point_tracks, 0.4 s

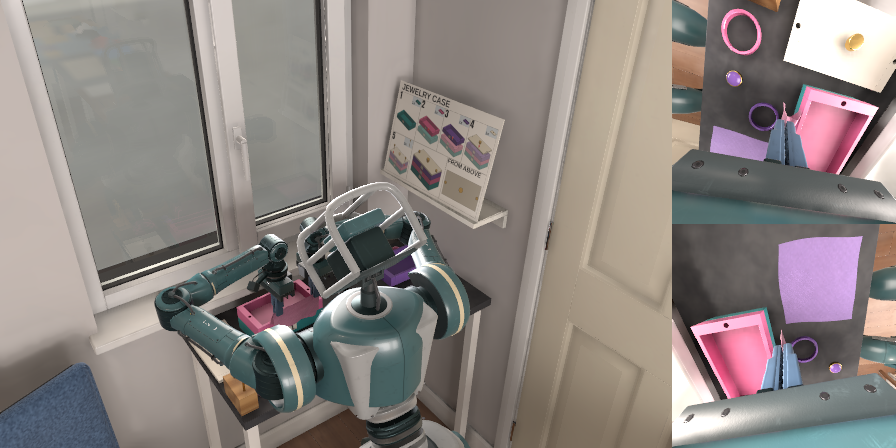R -60 197 1784, 1 85 52, 64 39 -66, 2. L -162 242 1722, 1 86 52, -62 -40 67, 2. Base. Camera 1240, -2 -85 -52
0: (312.9, 256.8, 1.722)
1: (311.9, 289.1, 1.792)
2: (316.5, 292.6, 1.777)
10: (274.4, 274.6, 1.660)
11: (274.9, 307.5, 1.729)
12: (279.3, 311.4, 1.714)
base: (0.000, 0.000, 0.000)

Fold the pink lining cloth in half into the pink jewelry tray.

0: (311.3, 258.5, 1.730)
1: (310.6, 290.8, 1.799)
2: (314.8, 294.0, 1.785)
10: (273.0, 275.7, 1.667)
11: (273.8, 308.6, 1.736)
12: (277.7, 312.1, 1.722)
